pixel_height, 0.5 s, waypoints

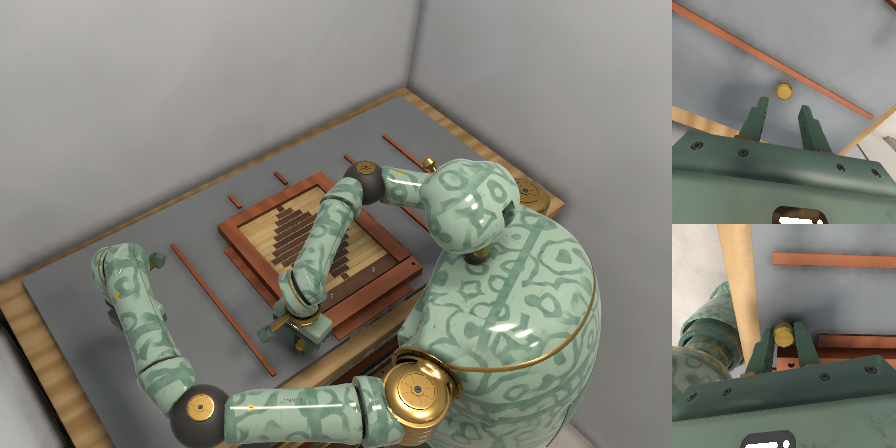R -16 1095 617, 0 100 1, -80 -1 60, 27. L -318 1030 598, -1 100 0, 81 0 -59, 40. Base. Camera 1137, 4 76 65, 100 -5 0

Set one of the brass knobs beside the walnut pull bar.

R301341051499500500491 L143332106 B500500500
